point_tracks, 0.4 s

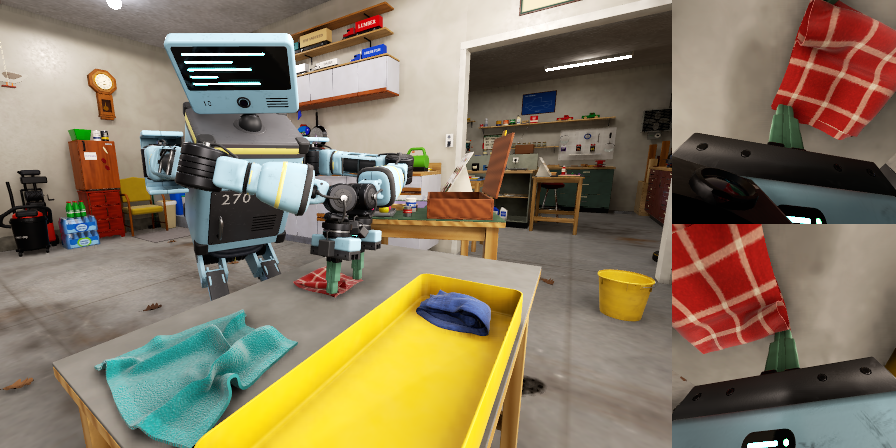R -9 149 745, -8 100 4, 81 8 -59, 0. L 57 135 853, -3 100 8, -90 -6 44, 0. Base. Camera 302, -2 -98 -18
0: (335.2, 235.7, 0.741)
1: (327.7, 286.0, 0.751)
2: (334.6, 287.7, 0.739)
10: (357.9, 228.8, 0.844)
11: (352.8, 273.0, 0.858)
12: (359.8, 274.0, 0.849)
base: (0.000, 0.000, 0.000)

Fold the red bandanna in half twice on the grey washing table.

0: (313.6, 218.6, 0.755)
1: (317.3, 268.4, 0.766)
2: (323.8, 268.5, 0.754)
10: (357.6, 229.7, 0.841)
11: (352.8, 273.7, 0.858)
12: (359.7, 274.7, 0.849)
